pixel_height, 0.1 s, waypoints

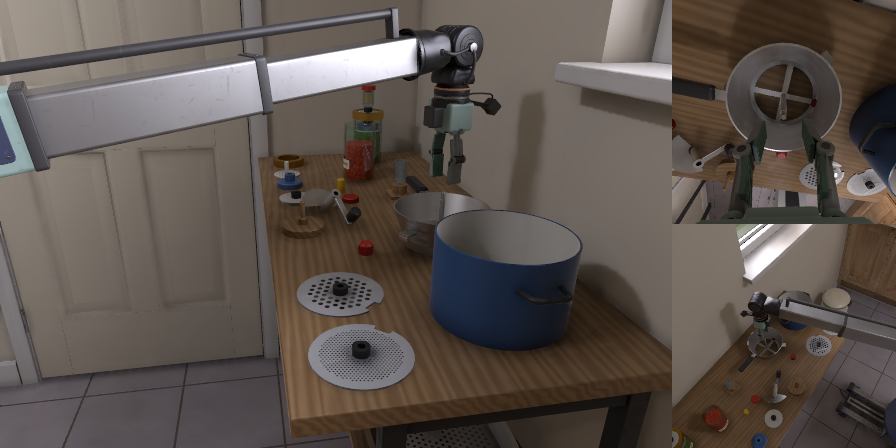R 207 275 936, 0 100 0, 41 0 -91, 43. Base. Camera 418, 0 38 93, 100 0 0

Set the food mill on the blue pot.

R443182123500500500499 B500500500
